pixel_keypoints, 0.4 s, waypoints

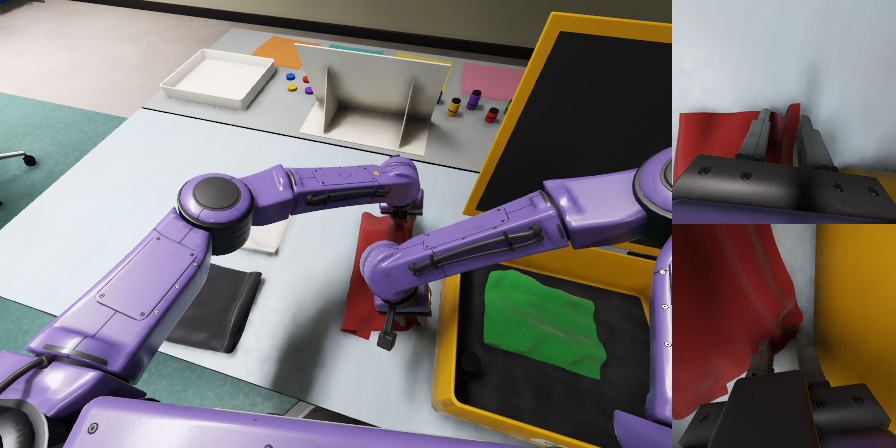R 159 194 615, 37 59 72, 91 -10 -39, 32. L 175 -23 768, 27 28 92, 96 4 -29, 34. Base. Head 6 54. Camera 642, 0 -58 -81

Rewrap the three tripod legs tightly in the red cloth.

R564596477561634483590635480 L564453481579482483555481485 B500500500
